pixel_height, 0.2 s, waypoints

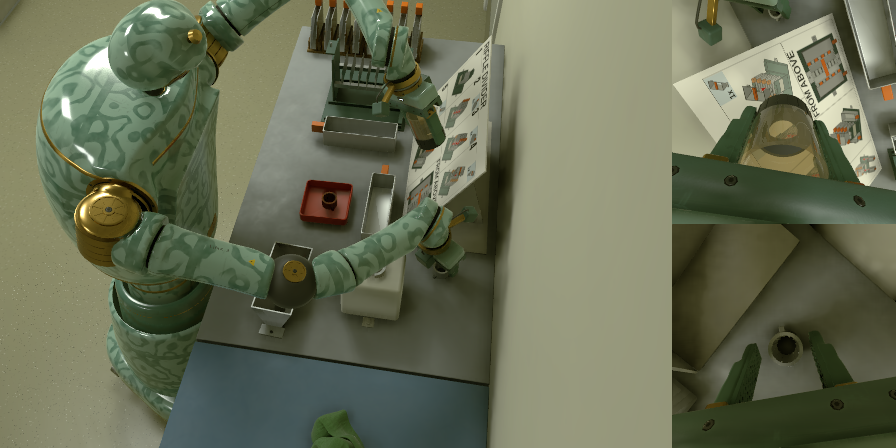R 202 1203 831, 24 95 22, 68 0 -73, 51. L 165 974 986, 39 91 -14, -57 36 73, 56. Base. Camera 1238, -1 79 62, 100 2 0

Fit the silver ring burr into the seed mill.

R440264027500500499500 L427132265500500500494 B500500500
